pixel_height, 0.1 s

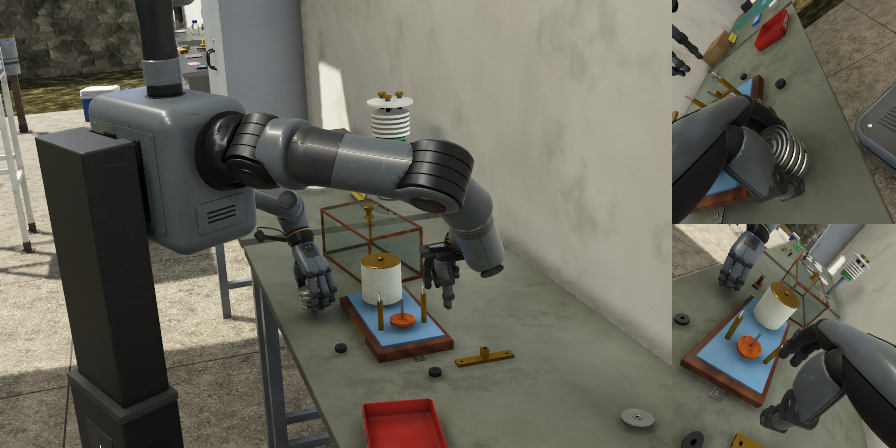R 174 684 1476, -2 100 10, -23 -10 97, 67, tips 16 5 123, 27 89 125, 6 89 125, -13 40 67. L -102 798 1703, 1 100 -3, -51 3 86, 49, tips 17 -13 124, 26 -78 124, 6 -79 125, -15 -72 121. Base. Camera 837, -2 34 94, 100 6 0

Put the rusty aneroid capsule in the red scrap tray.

R420286144496496499501t500500500i500500500m500500500r500500499 L310300040500500500485t502486498i499508499m500505499r500500500 B500500500
